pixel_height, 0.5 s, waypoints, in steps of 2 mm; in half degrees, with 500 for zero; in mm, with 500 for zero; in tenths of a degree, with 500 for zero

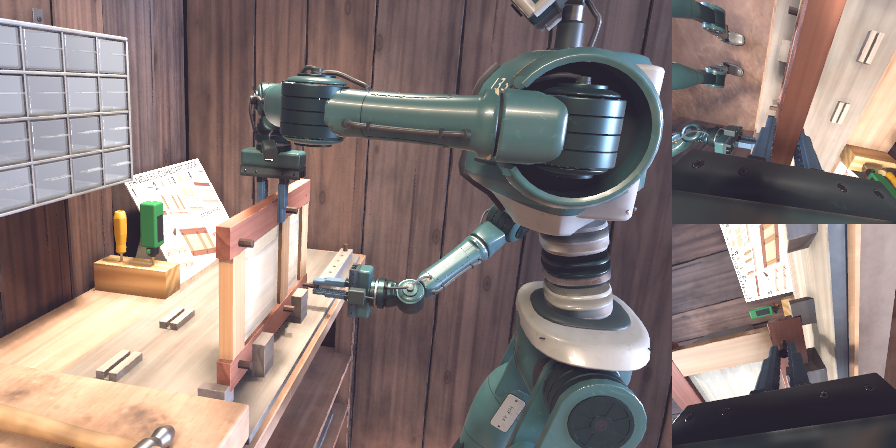R -18 450 1202, -98 1 21, 1 100 0, 12. L -107 244 1020, 0 100 0, -98 0 21, 24. Base. Camera 1279, 1 24 97, 100 -5 0

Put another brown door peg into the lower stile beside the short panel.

R311284415500500500512 L271214517500500500476 B500500500
